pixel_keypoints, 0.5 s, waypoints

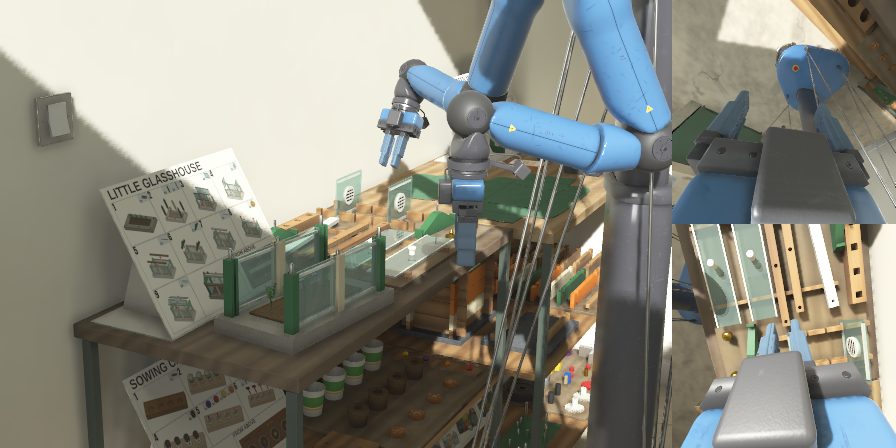R 128 -149 2517, -28 95 -14, -86 -19 47, 20. L 211 40 1734, -1 96 28, 8 -28 96, 94. Base. Camera 734, 1 -96 -28

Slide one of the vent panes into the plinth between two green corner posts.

R575345527569414526555412526 L630429500625520500628551500 B500500500
